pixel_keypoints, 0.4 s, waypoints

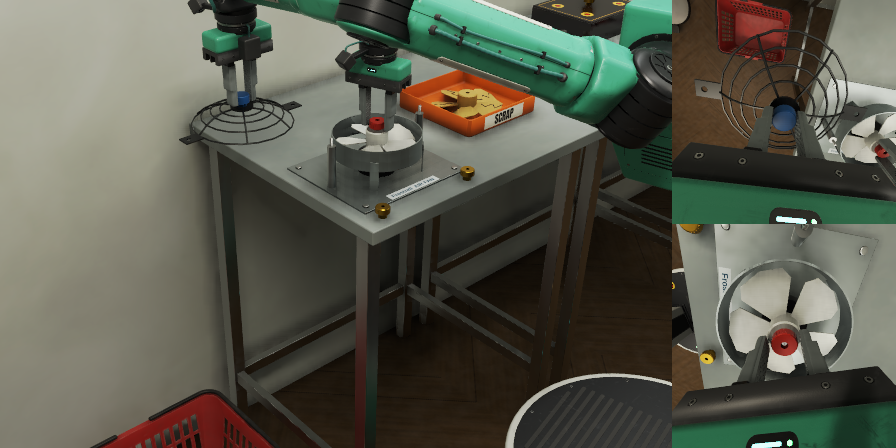R 76 -190 1642, 1 86 52, -86 -26 44, 37. L -162 -220 1530, 1 86 52, 77 -34 55, 27. Base. Camera 789, 0 -86 -52

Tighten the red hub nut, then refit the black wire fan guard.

R540252501554340514526348488 L400206500410305495400310505 B500500500
